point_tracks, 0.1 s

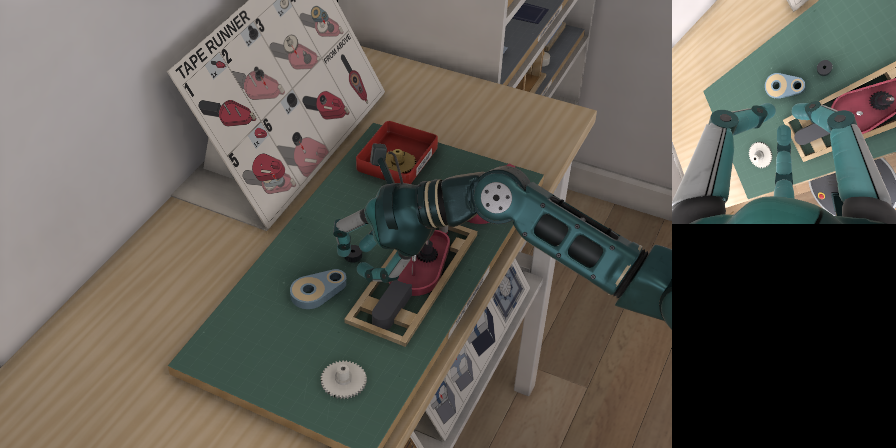R 33 40 1364, -46 42 78, 88 31 36, 24, tips 0 -21 153, 17 10 152, -17 10 153. Camera 1098, -3 -73 -68
0: (404.2, 214.7, 1.271)
1: (345.0, 247.3, 1.356)
2: (373.0, 256.7, 1.372)
3: (0.000, -0.021, 0.153)
4: (0.017, 0.010, 0.152)
5: (-0.017, 0.010, 0.153)

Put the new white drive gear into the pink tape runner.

0: (389.7, 228.9, 1.241)
1: (336.6, 273.5, 1.324)
2: (366.6, 279.5, 1.338)
4: (0.017, 0.010, 0.153)
